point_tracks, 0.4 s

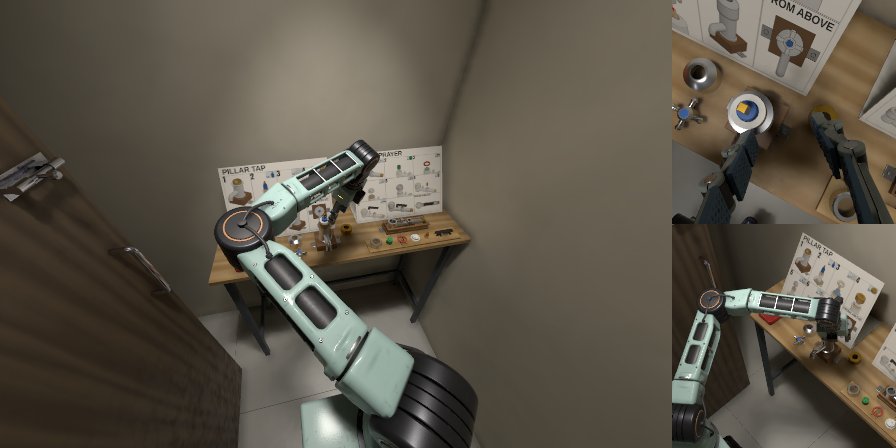R 8 -38 819, -22 48 85, 58 -63 51, 60. Base. Camera 672, 0 -75 -67
0: (345.6, 193.1, 0.717)
1: (330.6, 219.4, 0.799)
2: (343.2, 206.1, 0.839)
base: (0.000, 0.000, 0.000)

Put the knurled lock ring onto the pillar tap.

0: (347.5, 186.3, 0.764)
1: (338.2, 217.0, 0.830)
2: (345.5, 203.5, 0.881)
